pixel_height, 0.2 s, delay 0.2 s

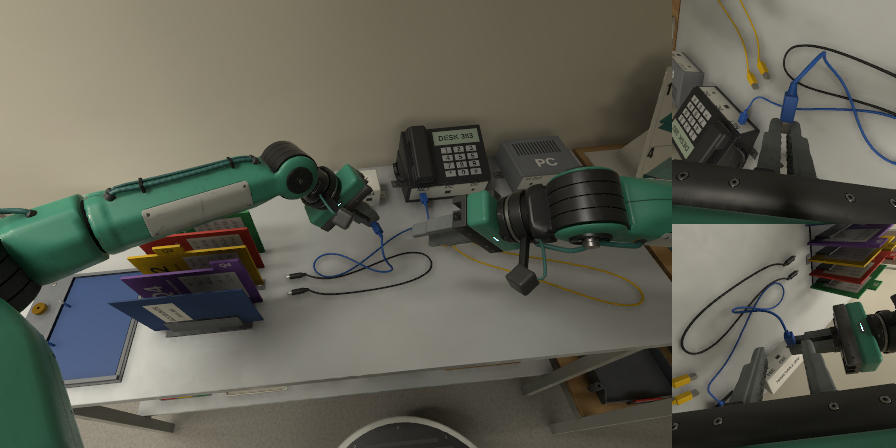R 129 447 302, -70 66 28, -70 -71 -6, 36. L 41 507 386, 61 78 14, -72 63 -31, 7. Base. Camera 643, -4 80 59, 100 5 0

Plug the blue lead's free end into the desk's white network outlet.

R415237167500500500500 L391227144512527490493 B500500500
